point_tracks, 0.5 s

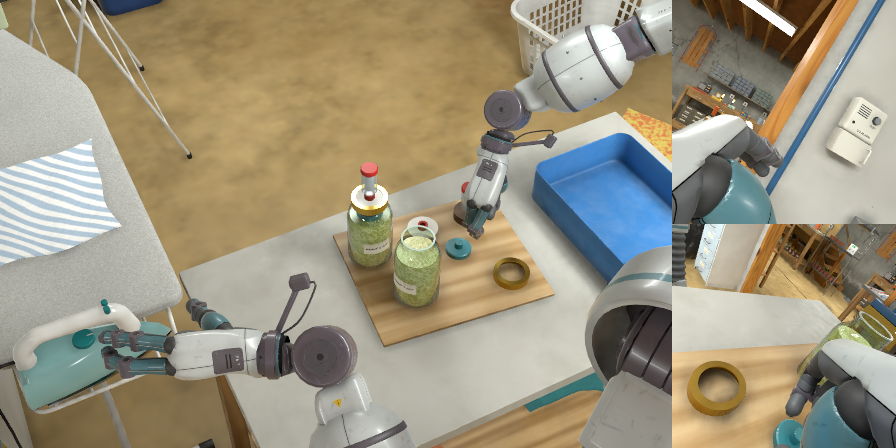R 312 4 1908, 2 70 71, -52 61 -59, 19, tips 24 30 133, 25 84 135, 9 54 93. L -255 142 1261, -72 -21 66, 70 -29 66, 119, tips 21 14 152, 30 -130 154, 6 -130 154. Base. Camera 1481, -4 -68 -73
0: (487.5, 183.4, 1.823)
1: (485.5, 219.3, 1.920)
2: (477.8, 230.5, 1.897)
3: (0.024, 0.030, 0.133)
4: (0.025, 0.084, 0.135)
5: (0.009, 0.054, 0.093)
10: (206.8, 350.5, 1.181)
11: (193.3, 306.9, 1.307)
12: (111.2, 343.1, 1.215)
13: (0.021, 0.014, 0.152)
14: (0.030, -0.130, 0.154)
15: (0.006, -0.130, 0.154)
base: (0.000, 0.000, 0.000)

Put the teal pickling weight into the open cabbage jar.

0: (464.5, 192.1, 1.808)
1: (463.4, 228.1, 1.905)
2: (455.7, 238.9, 1.883)
3: (0.024, 0.032, 0.133)
4: (0.025, 0.085, 0.136)
5: (0.008, 0.055, 0.093)
10: (206.8, 350.6, 1.181)
11: (193.3, 306.9, 1.306)
12: (111.1, 343.2, 1.215)
13: (0.021, 0.013, 0.152)
